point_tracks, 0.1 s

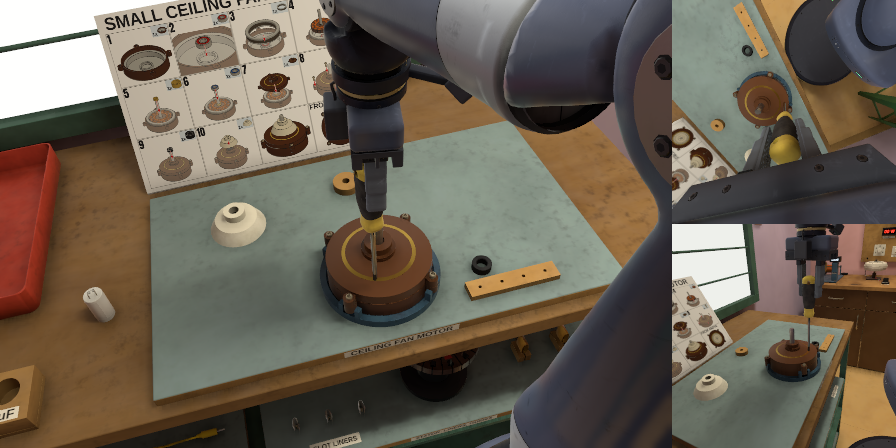R 41 -41 602, 7 68 73, 4 73 -68, 33. Base. Camera 674, -8 -68 -73
0: (370.6, 89.3, 0.514)
1: (371.5, 168.3, 0.620)
2: (375.6, 202.6, 0.584)
base: (0.000, 0.000, 0.000)

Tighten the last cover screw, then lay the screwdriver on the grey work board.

0: (394.8, 84.5, 0.517)
1: (383.9, 168.5, 0.619)
2: (405.8, 192.3, 0.591)
